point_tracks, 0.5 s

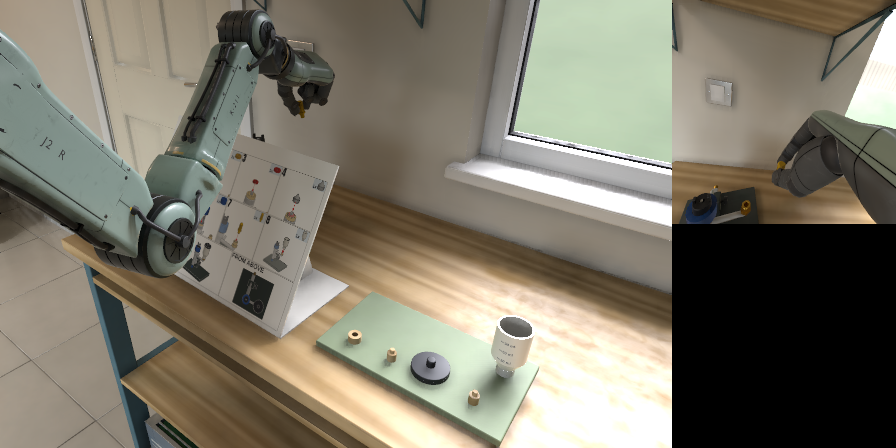R -71 -242 991, -10 51 85, 80 -47 38, 0, tips 20 43 149, 21 69 151, 8 54 76, -13 52 67. Camera 565, 2 -87 -49
0: (302.3, 56.8, 0.889)
1: (295.9, 106.1, 0.987)
2: (304.0, 102.4, 0.995)
3: (0.020, 0.043, 0.149)
4: (0.021, 0.069, 0.151)
5: (0.008, 0.054, 0.076)
6: (-0.013, 0.052, 0.067)

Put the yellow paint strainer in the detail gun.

0: (302.7, 93.5, 0.985)
1: (286.8, 137.7, 1.070)
2: (294.1, 135.5, 1.081)
3: (0.022, 0.054, 0.146)
4: (0.023, 0.059, 0.147)
